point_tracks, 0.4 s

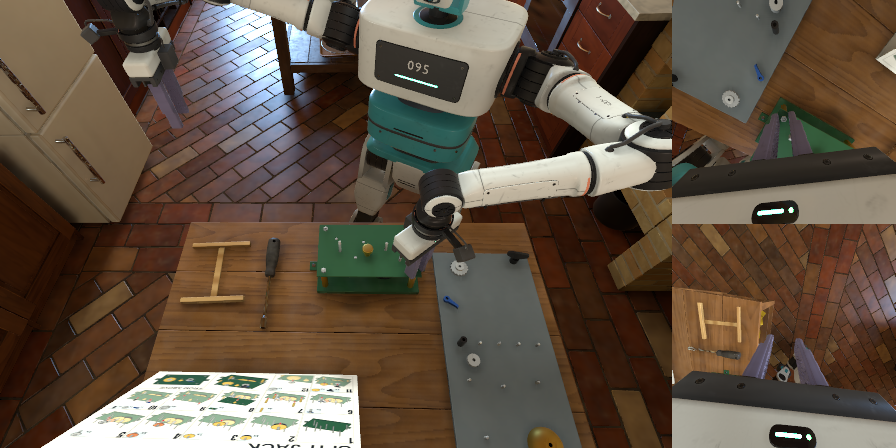R -355 -246 823, 3 56 83, 2 -83 56, 40. L 172 96 785, 3 56 83, -80 51 -32, 18. Base. Camera 812, -3 -56 -83
0: (154.6, 65.6, 0.723)
1: (174.5, 123.2, 0.806)
2: (181.5, 105.7, 0.839)
10: (424.0, 238.3, 0.686)
11: (408.0, 272.3, 0.779)
12: (420.8, 262.6, 0.792)
base: (0.000, 0.000, 0.000)

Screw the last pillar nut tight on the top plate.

0: (154.6, 65.4, 0.723)
1: (174.6, 123.1, 0.806)
2: (181.5, 105.6, 0.839)
10: (423.9, 238.1, 0.686)
11: (412.4, 270.9, 0.780)
12: (416.4, 263.8, 0.790)
